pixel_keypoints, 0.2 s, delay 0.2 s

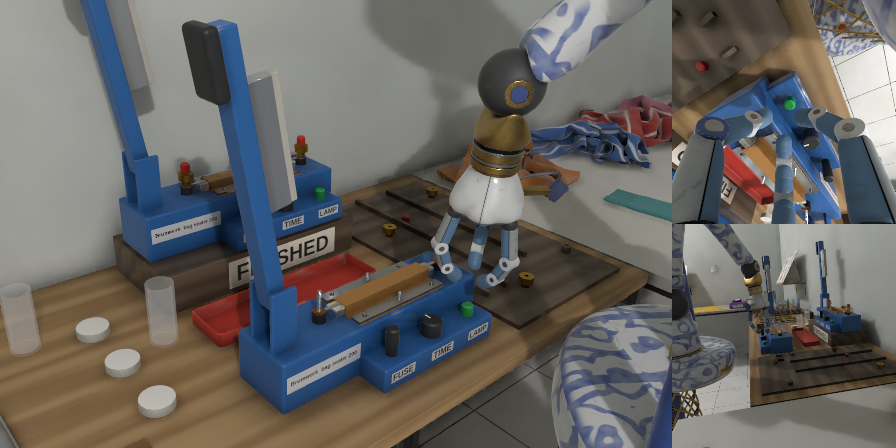R 175 59 876, -7 85 52, -33 47 -82, 26, tips 0 -22 147, 18 10 147, -18 10 147. Base. Camera 528, 3 -90 -43

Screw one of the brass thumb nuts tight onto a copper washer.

R646378568636489557630513554t500499500i502501500m498501500 B500500500
